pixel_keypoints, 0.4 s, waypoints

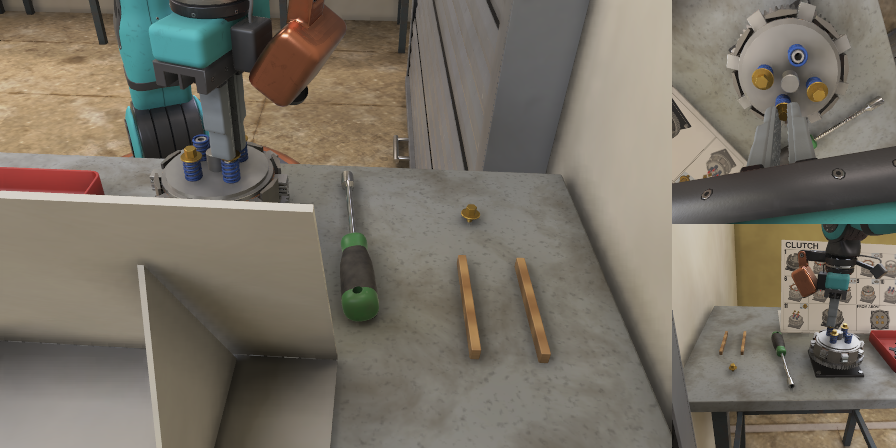R -99 -76 549, -1 79 61, 38 -56 74, 9. Camera 391, 0 -79 -61

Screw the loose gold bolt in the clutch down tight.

R375176500381375517403373482
